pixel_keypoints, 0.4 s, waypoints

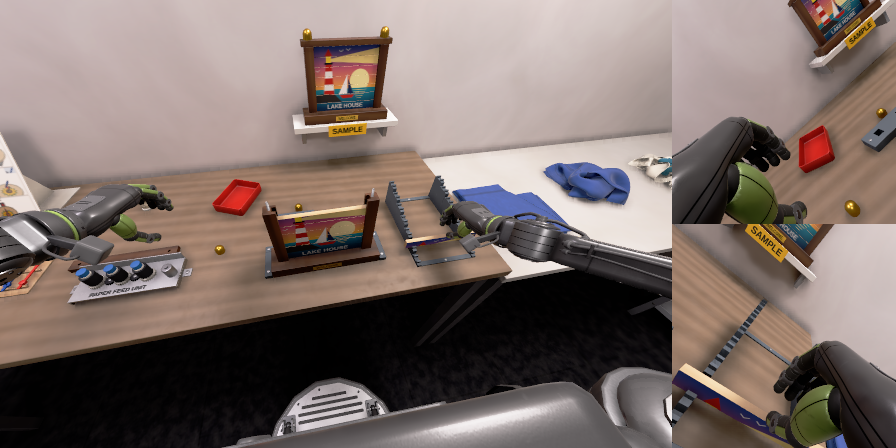R 309 12 618, -6 39 92, -17 -91 37, 20, tips 15 30 125, 21 65 126, 4 64 125, -13 65 122, -27 67 109. L -355 -7 450, 3 29 95, -7 95 -29, 49, tips 14 -15 124, 20 -78 126, 4 -79 125, -12 -79 122, -28 -81 109. Base. Camera 552, 0 -67 -74

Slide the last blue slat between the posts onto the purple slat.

R633486530610522525604502524t500500500i500500500m500500500r500499500l500500500 L262457500319520498329468502t500500500m500500500r500500500l500500500
